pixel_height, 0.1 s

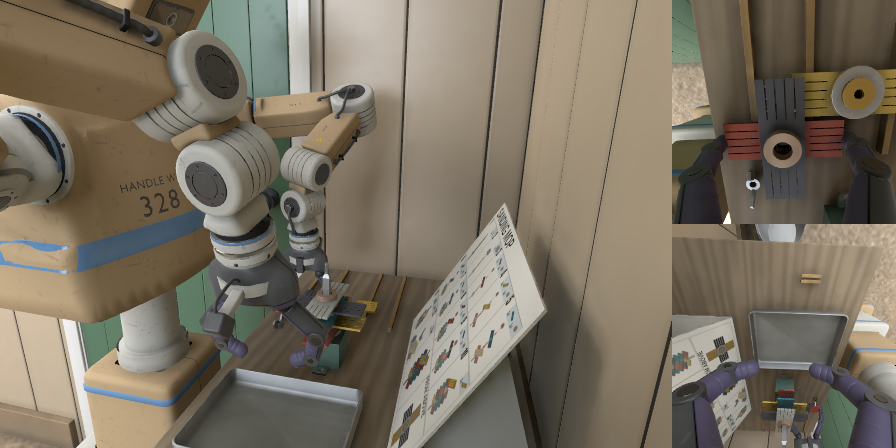R -75 294 437, 7 97 25, -96 0 26, 52, tips 0 -34 133, 0 34 133. L -60 450 849, 1 100 5, 97 0 -25, 126, tips 0 72 146, 0 -71 147. Base. Camera 465, 0 29 96, 100 0 0

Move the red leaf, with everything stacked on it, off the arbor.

R269358171500500500501t500500500i500500500 L306308015500500500499t500501500i500499500 B500500500
